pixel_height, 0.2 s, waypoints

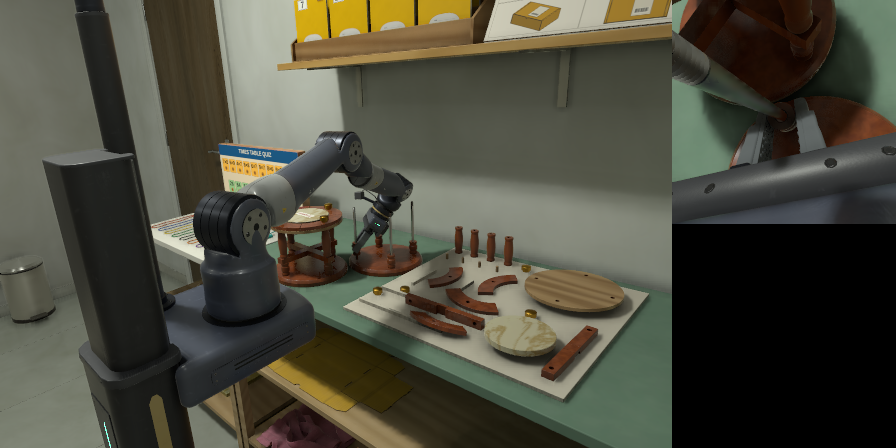R 27 520 1376, -61 80 -1, -2 0 100, 24. Base. Camera 583, -2 31 95, 100 7 0

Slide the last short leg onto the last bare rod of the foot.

R356250048500500498476 B500500500
